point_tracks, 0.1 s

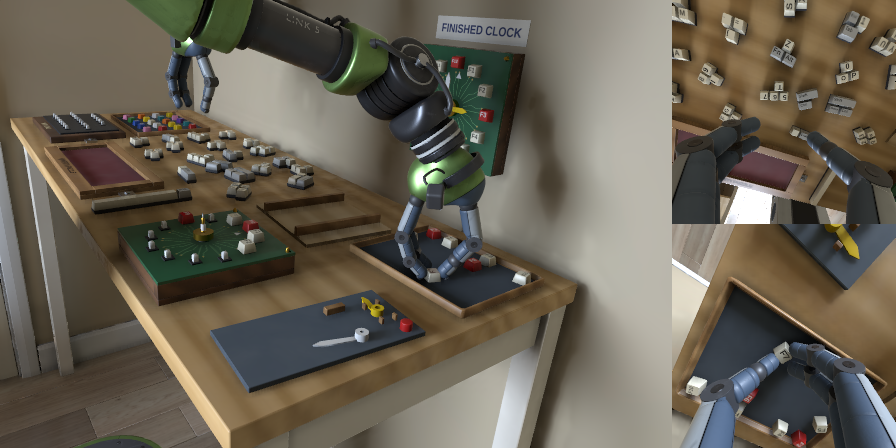R 125 52 672, -6 93 37, -97 -14 21, 9, tips 0 -14 146, 12 14 147, -12 10 146. L -278 -239 1030, -6 93 36, 77 27 -58, 50, tips 0 34 145, 12 -34 146, -12 -33 147. Base. Camera 1129, 6 -93 -37
0: (445.5, 173.2, 0.628)
1: (444.6, 265.6, 0.669)
2: (421.6, 262.0, 0.675)
3: (0.000, -0.014, 0.146)
4: (0.012, 0.014, 0.147)
5: (-0.012, 0.010, 0.146)
10: (190.3, 35.9, 0.986)
11: (204.3, 103.4, 1.010)
12: (182.1, 98.3, 1.050)
13: (0.000, 0.034, 0.145)
14: (0.012, -0.034, 0.146)
15: (-0.012, -0.033, 0.147)
base: (0.000, 0.000, 0.000)

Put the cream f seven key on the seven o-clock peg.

0: (444.6, 163.2, 0.623)
1: (442.2, 256.6, 0.665)
2: (421.2, 253.1, 0.671)
3: (0.000, -0.013, 0.145)
4: (0.012, 0.013, 0.146)
5: (-0.012, 0.006, 0.146)
10: (190.4, 35.7, 0.986)
11: (204.2, 103.3, 1.010)
12: (182.1, 98.2, 1.050)
15: (-0.012, -0.034, 0.147)
